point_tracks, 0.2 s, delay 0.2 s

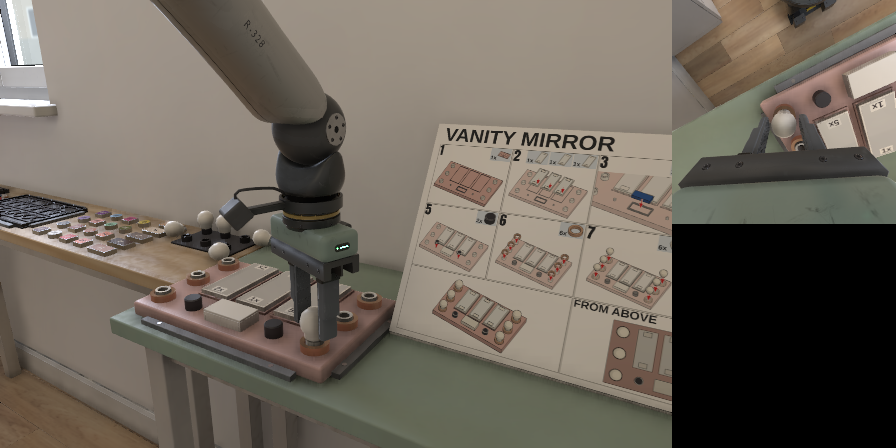R -25 112 581, 1 95 30, -59 -23 77, 42. Base. Camera 1061, -1 -95 -30
0: (310.8, 221.1, 0.545)
1: (329.1, 329.1, 0.557)
2: (299.6, 308.9, 0.605)
base: (0.000, 0.000, 0.000)

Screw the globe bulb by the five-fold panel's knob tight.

0: (310.8, 221.1, 0.545)
1: (325.5, 326.8, 0.562)
2: (302.6, 311.1, 0.600)
